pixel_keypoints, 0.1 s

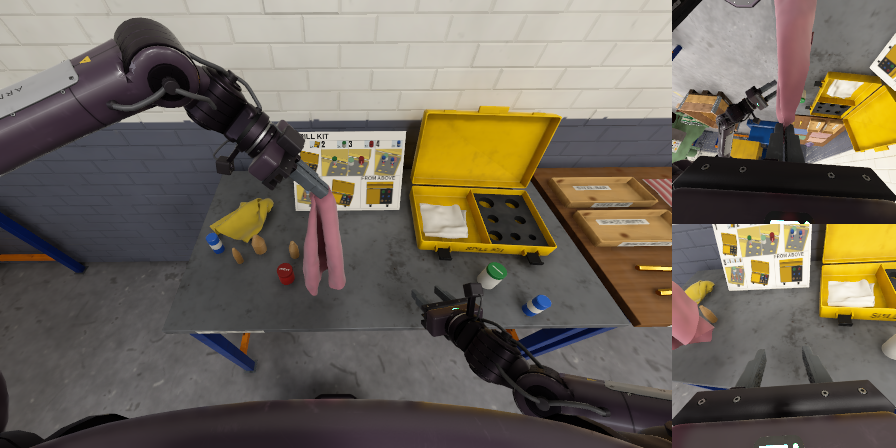R 222 168 630, -19 -24 95, 98 -11 16, 50. L -28 -63 467, 69 54 48, 11 -74 67, 3. Base. Head 0 52. Camera 796, 0 -62 -79

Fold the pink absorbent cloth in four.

R621647498 L428378498485440502482455494 B500500500
